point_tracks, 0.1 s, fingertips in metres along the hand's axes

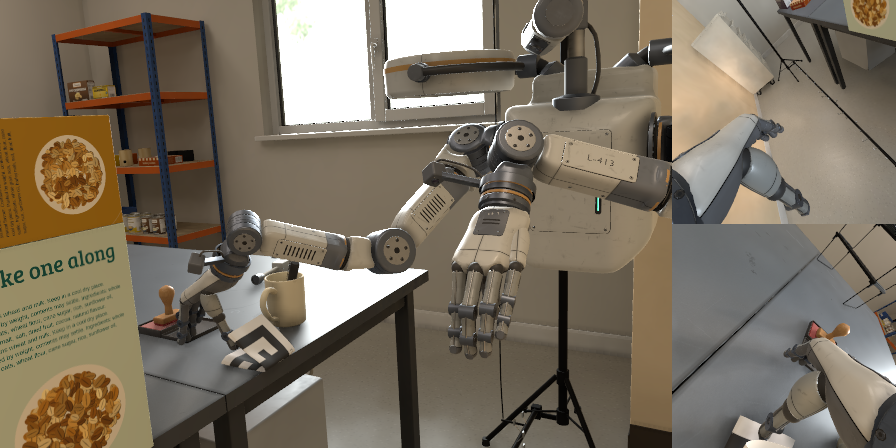R -231 208 1031, 10 98 18, -87 0 49, 96, tips 15 -12 123, 22 104 125, 4 106 125, -13 107 122, -29 104 102. L 166 119 673, 7 98 17, 53 -18 82, 96, tips 15 12 123, 21 -106 124, 4 -106 125, -13 -107 122, -28 -104 102. Camera 1136, -7 -98 -17
0: (196.2, 274.6, 1.009)
1: (231.2, 342.7, 1.002)
2: (181.8, 336.1, 1.060)
3 thumb: (0.015, -0.012, 0.123)
4 index: (0.022, 0.104, 0.125)
5 middle: (0.004, 0.106, 0.125)
6 ring: (-0.013, 0.107, 0.122)
7 little: (-0.029, 0.104, 0.102)
10: (475.2, 223.8, 0.652)
11: (493.2, 309.7, 0.720)
12: (460.1, 342.7, 0.625)
13 thumb: (0.015, 0.012, 0.123)
14 index: (0.021, -0.106, 0.124)
15 middle: (0.004, -0.106, 0.125)
16 ring: (-0.013, -0.107, 0.122)
17 little: (-0.028, -0.104, 0.102)

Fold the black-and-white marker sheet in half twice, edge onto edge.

0: (202.2, 278.0, 1.003)
1: (234.5, 347.9, 1.000)
2: (184.4, 337.5, 1.056)
3 thumb: (0.015, -0.013, 0.123)
4 index: (0.022, 0.106, 0.125)
5 middle: (0.004, 0.106, 0.126)
7 little: (-0.028, 0.105, 0.102)
